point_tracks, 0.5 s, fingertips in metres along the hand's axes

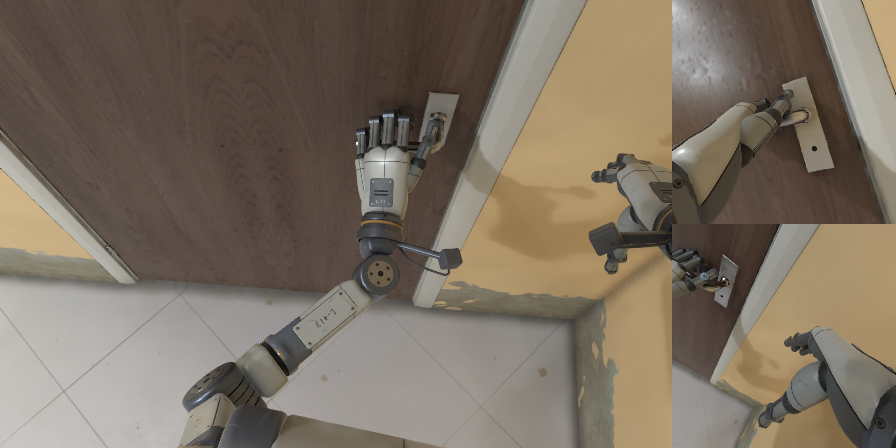R 336 -6 842, -6 33 94, 4 -94 33, 96, tips 15 -12 123, 21 106 124, 4 106 125, -13 107 122, -28 104 102. L 109 -122 1024, 30 -57 76, 17 82 55, 0, tips 64 -96 80, 23 -80 105, 4 -84 111, -13 -78 105, -32 -69 91. Camera 1886, 0 -37 -93
0: (655.7, 180.4, 0.729)
1: (611.6, 263.5, 0.823)
2: (602.7, 175.3, 0.861)
3 thumb: (0.015, -0.012, 0.123)
4 index: (0.021, 0.106, 0.124)
5 middle: (0.004, 0.106, 0.125)
6 ring: (-0.013, 0.107, 0.122)
7 little: (-0.028, 0.104, 0.102)
10: (388.3, 183.7, 0.932)
11: (408.4, 147.4, 1.029)
12: (406.9, 135.6, 1.019)
13 thumb: (0.064, -0.096, 0.080)
14 index: (0.023, -0.080, 0.105)
15 middle: (0.004, -0.084, 0.111)
16 ring: (-0.013, -0.078, 0.105)
17 little: (-0.032, -0.069, 0.091)

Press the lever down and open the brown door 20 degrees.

0: (655.5, 180.2, 0.730)
1: (611.5, 263.3, 0.823)
2: (602.6, 175.1, 0.862)
10: (386.9, 191.8, 0.958)
11: (422.3, 152.3, 1.040)
12: (417.2, 141.2, 1.032)
13 thumb: (0.064, -0.096, 0.079)
14 index: (0.023, -0.081, 0.106)
17 little: (-0.032, -0.068, 0.091)
